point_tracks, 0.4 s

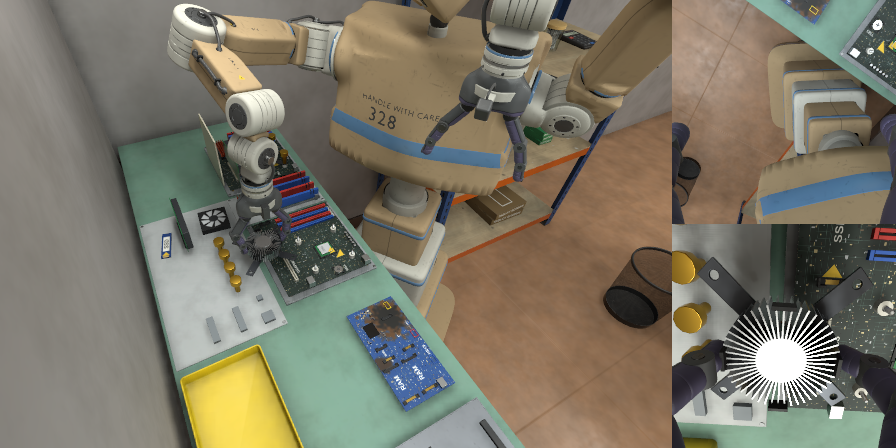R -157 39 855, -5 71 70, 87 -31 37, 68, tips 0 -45 146, 0 40 146. L 220 -104 631, -3 70 71, -89 -34 30, 126, tips 0 75 146, 0 -74 147. Base. Camera 719, 3 -70 -71
0: (258.0, 199.4, 0.771)
1: (243.8, 247.4, 0.839)
2: (281.7, 234.2, 0.872)
3: (0.000, -0.045, 0.146)
4: (0.000, 0.040, 0.146)
10: (494.9, 88.1, 0.546)
11: (427.6, 146.0, 0.653)
12: (517.9, 172.2, 0.609)
13: (0.000, 0.075, 0.146)
14: (0.000, -0.074, 0.147)
base: (0.000, 0.000, 0.000)

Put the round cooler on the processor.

0: (309.8, 190.2, 0.798)
1: (295.4, 236.2, 0.870)
2: (324.8, 225.8, 0.896)
3: (0.000, 0.003, 0.129)
4: (0.000, -0.024, 0.110)
10: (495.4, 88.3, 0.546)
11: (427.9, 146.1, 0.653)
12: (518.2, 172.4, 0.609)
